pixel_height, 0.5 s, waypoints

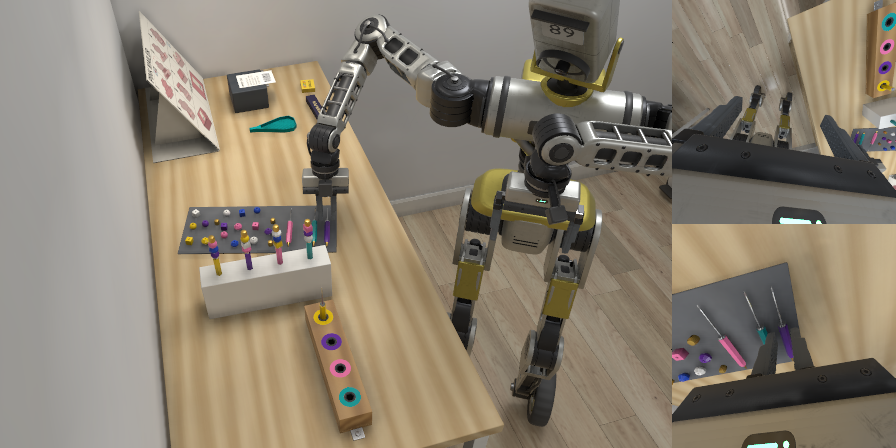R -45 1072 1153, 0 98 -19, 100 0 -1, 20. L 318 773 764, 0 100 0, -96 0 28, 110. Base. Camera 1113, -1 69 72, 100 2 0

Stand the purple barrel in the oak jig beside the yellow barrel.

R326221019500501500500 L529237340 B500500500
